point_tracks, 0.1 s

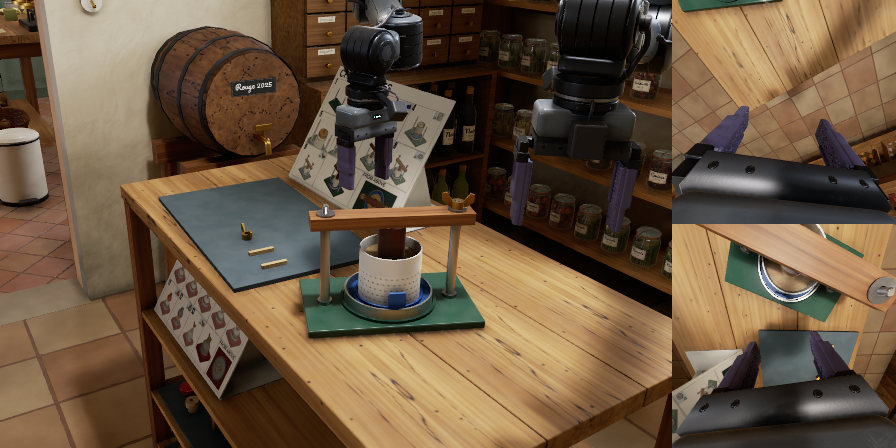R 48 -81 1143, -1 92 40, -76 25 -60, 70. L 255 -11 752, -2 91 40, 99 7 -12, 94. Base. Camera 1399, 1 -92 -40
0: (365.7, 104.9, 1.095)
1: (382.9, 169.5, 1.170)
2: (343.7, 180.8, 1.116)
10: (582.7, 106.9, 0.703)
11: (618.0, 217.0, 0.745)
12: (512.2, 209.7, 0.758)
base: (0.000, 0.000, 0.000)

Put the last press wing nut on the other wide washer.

0: (340.7, 112.1, 1.126)
1: (353.5, 173.5, 1.207)
2: (323.8, 187.3, 1.140)
10: (582.6, 107.0, 0.703)
11: (618.0, 217.1, 0.745)
12: (512.1, 209.8, 0.758)
